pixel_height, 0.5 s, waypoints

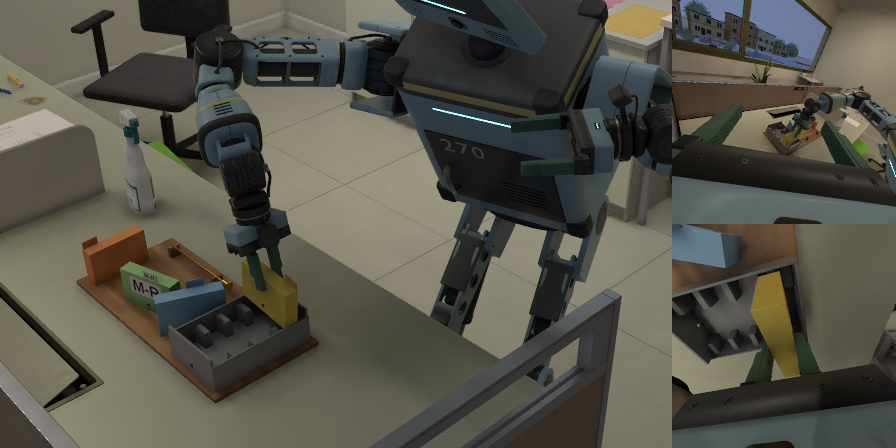R -166 1029 1484, 16 97 -19, 76 0 65, 29. L 251 680 1307, -100 7 3, 3 -8 100, 110. Base. Camera 1164, -2 52 85, 100 4 0

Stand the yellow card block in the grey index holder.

R268290109495500495492 L523145484 B500500500
